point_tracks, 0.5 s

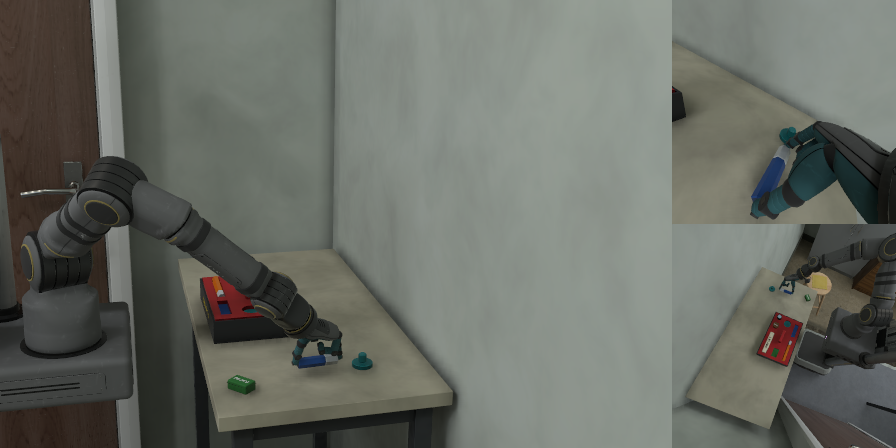R -33 246 1572, -14 77 62, 95 -8 31, 50, tips 12 -3 104, 13 81 106, 5 37 58. Base. Camera 703, 1 -96 -28
0: (326.0, 310.4, 1.497)
1: (299.3, 358.5, 1.561)
2: (335.2, 353.9, 1.582)
3: (0.012, -0.003, 0.104)
4: (0.013, 0.081, 0.106)
5: (0.005, 0.037, 0.058)
base: (0.000, 0.000, 0.000)

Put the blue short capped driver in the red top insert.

0: (304.3, 273.0, 1.561)
1: (274.8, 325.2, 1.602)
2: (295.7, 318.2, 1.640)
3: (0.013, 0.009, 0.106)
4: (0.014, 0.070, 0.107)
5: (0.005, 0.037, 0.055)
